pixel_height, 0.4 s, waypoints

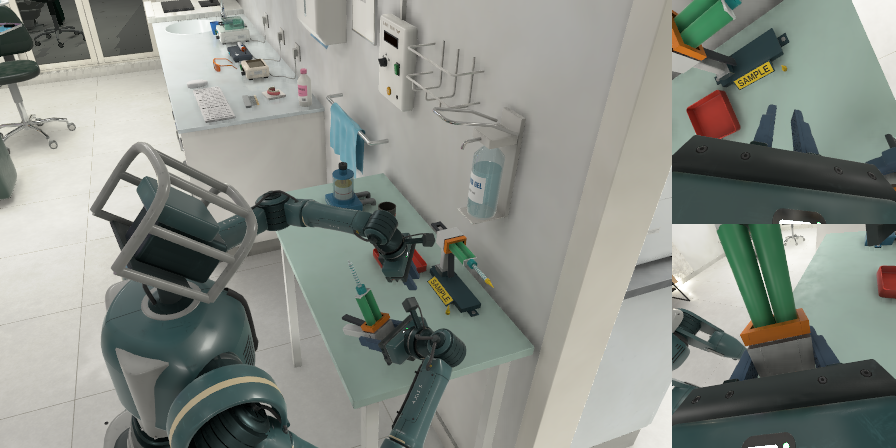R 65 903 887, -64 43 64, 68 -6 73, 58. L 167 868 1026, 41 89 18, -29 32 -90, 22. Base. Camera 1000, -1 56 83, 100 3 0

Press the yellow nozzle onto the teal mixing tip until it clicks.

R374331098500500500490 L430293086489432478500 B500500500
